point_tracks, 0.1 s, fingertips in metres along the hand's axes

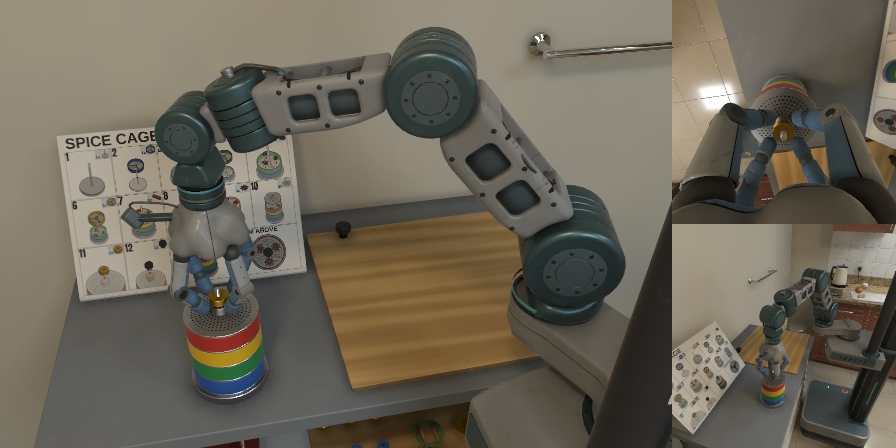R -169 100 881, 1 83 56, 67 -42 61, 36, tips 0 -28 157, 28 0 157, 0 27 157, -28 0 157. Base. Camera 744, -1 -83 -56
0: (206.3, 223.4, 0.813)
1: (201.5, 302.2, 0.864)
2: (232.4, 283.0, 0.898)
3 thumb: (0.000, -0.028, 0.157)
4 index: (0.028, 0.000, 0.157)
5 middle: (0.000, 0.027, 0.157)
6 ring: (-0.028, 0.000, 0.157)
base: (0.000, 0.000, 0.000)

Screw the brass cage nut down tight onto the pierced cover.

0: (206.1, 222.9, 0.813)
1: (208.6, 304.7, 0.858)
2: (225.0, 279.9, 0.903)
4 index: (0.027, 0.000, 0.157)
5 middle: (0.000, 0.028, 0.157)
